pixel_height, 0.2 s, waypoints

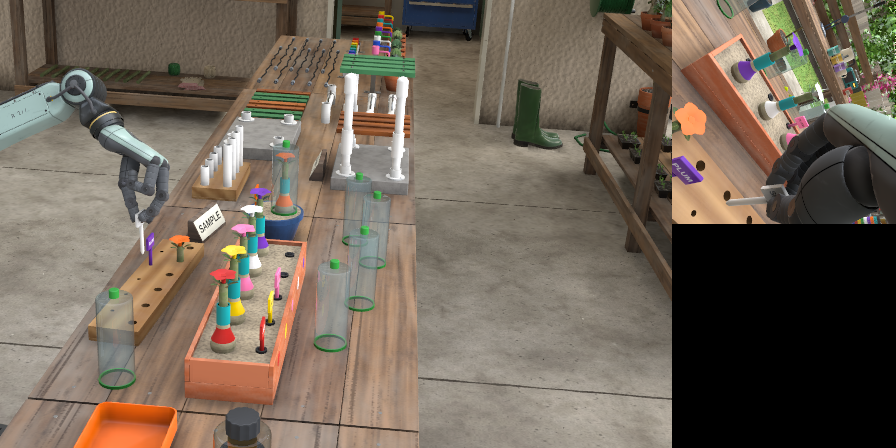R -331 653 1638, 0 88 -47, 99 -8 -15, 1, tips 19 47 148, 31 67 149, 8 65 150, -13 49 73. Base. Camera 817, 2 37 93, 100 -5 0

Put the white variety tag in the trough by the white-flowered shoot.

R169174244500500500499t501512496i499496499m500494497r500502495 B500500500
